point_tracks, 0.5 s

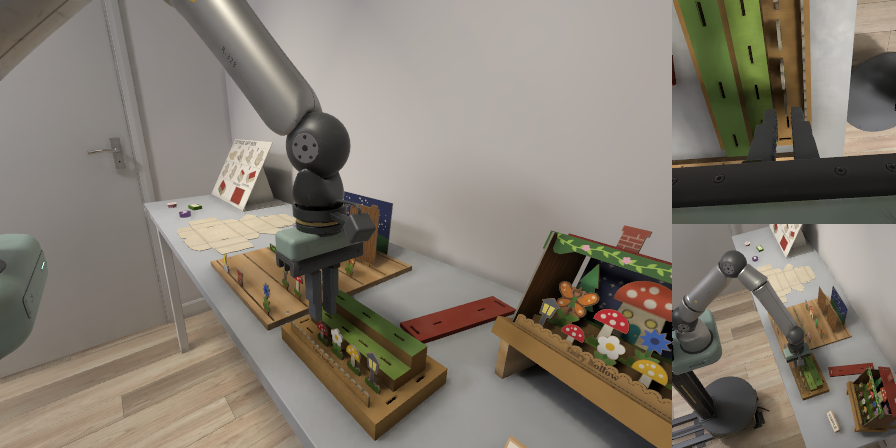R -19 119 440, 1 95 31, -80 19 -57, 13. Base. Camera 315, -1 -95 -30
0: (319.5, 226.4, 0.404)
1: (331.0, 302.4, 0.450)
2: (311.8, 310.5, 0.431)
base: (0.000, 0.000, 0.000)

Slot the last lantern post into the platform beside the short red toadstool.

0: (293.1, 193.5, 0.487)
1: (307.2, 259.8, 0.536)
2: (285.5, 266.4, 0.512)
